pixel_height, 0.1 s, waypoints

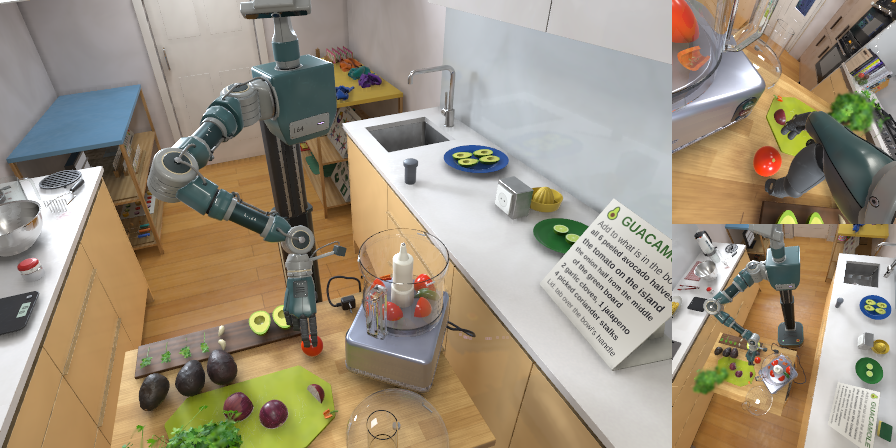R -120 810 736, 0 100 0, 3 0 -100, 73, tips 15 3 124, 23 91 125, 6 91 125, -10 40 66, -21 40 59. Base. Camera 886, -4 56 83, 100 7 0

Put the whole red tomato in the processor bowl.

R310330067500500500501t500500500i500500500m500500500l500500500 B499500499
